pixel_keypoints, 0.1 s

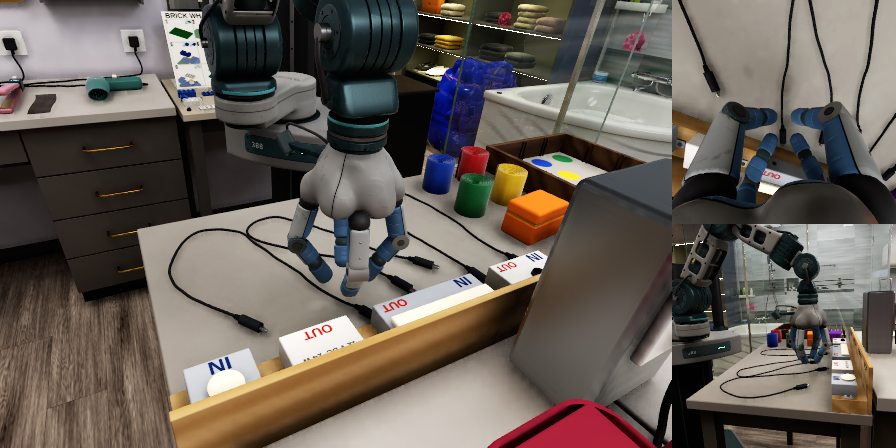R 12 54 496, -5 85 53, 99 -3 13, 33, tips 0 -26 158, 26 0 158, 0 26 158, -26 0 158. Base. Camera 360, 5 -85 -53

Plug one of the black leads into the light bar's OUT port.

R520439499493572501532572496t500501500i498500500m500499500r501500500 B500500500
